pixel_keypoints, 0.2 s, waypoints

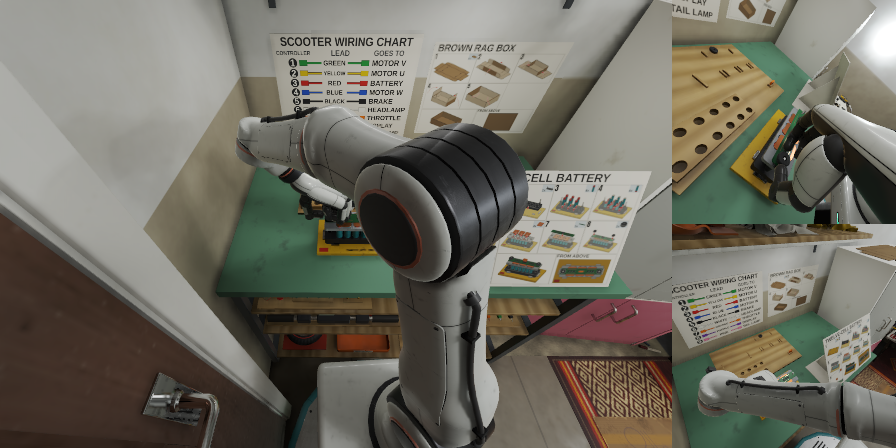R -16 -17 736, 1 67 74, 99 -9 6, 15, tips 24 41 154, 25 92 157, 9 61 105, -14 57 94, -30 56 84. Base. Camera 635, 0 -66 -75

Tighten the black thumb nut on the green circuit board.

R493439497490492494497485504t500500500i500500500m500501499r500500500l501499501 B500500500
